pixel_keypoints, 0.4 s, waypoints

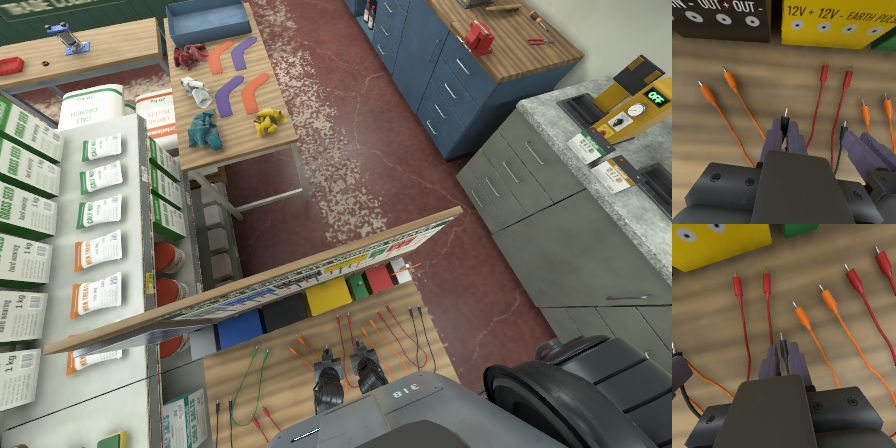R 95 494 898, -8 1 100, 97 -23 9, 17. L -32 503 862, -7 0 100, 98 -18 7, 11. Base. Camera 1061, 0 -36 -93

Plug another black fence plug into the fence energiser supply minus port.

R528707532517683528526679528 L492724500493693500488694500 B500500500
